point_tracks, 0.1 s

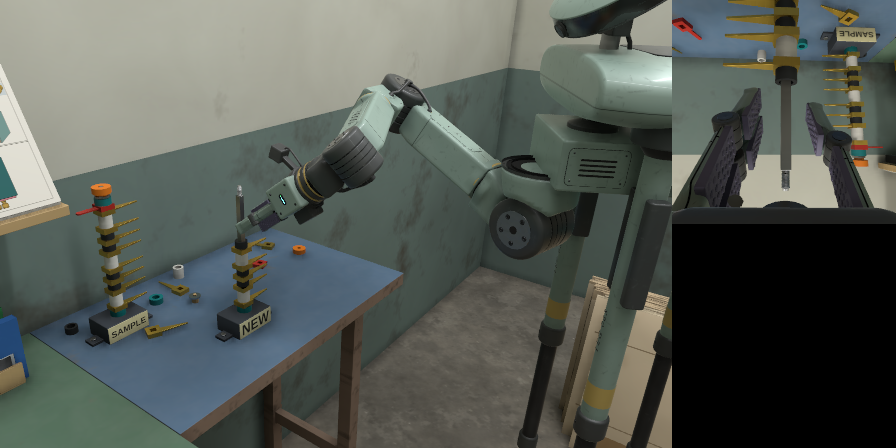R -141 -5 995, -68 38 63, -55 31 -78, 38. Base. Camera 608, 3 -92 -39
0: (297.7, 191.5, 0.919)
1: (264.8, 215.1, 1.017)
2: (242.6, 225.3, 0.972)
base: (0.000, 0.000, 0.000)

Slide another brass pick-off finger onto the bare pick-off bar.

0: (311.6, 174.3, 0.932)
1: (272.9, 204.7, 1.020)
2: (255.8, 215.5, 0.971)
